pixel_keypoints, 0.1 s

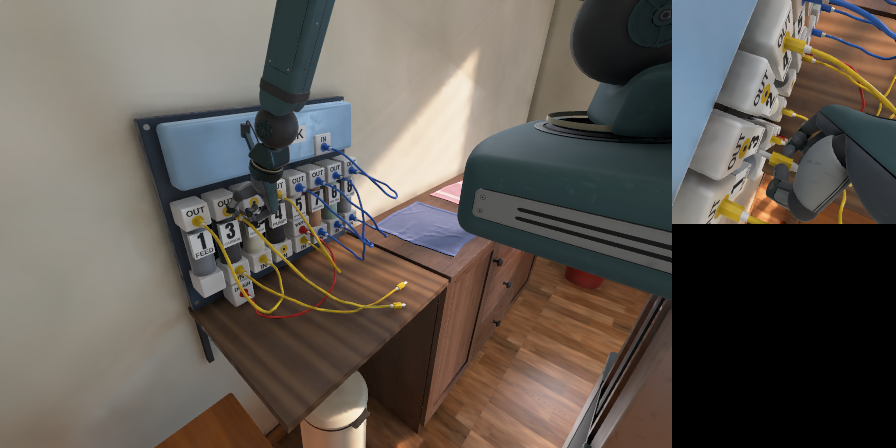R -217 -6 675, -79 59 16, 49 46 74, 1, tips 18 35 106, 18 58 108, 6 45 63. Camera 550, -2 -89 -45

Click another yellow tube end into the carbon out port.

R438443509394491511399495504t505528479i507473478m500500500
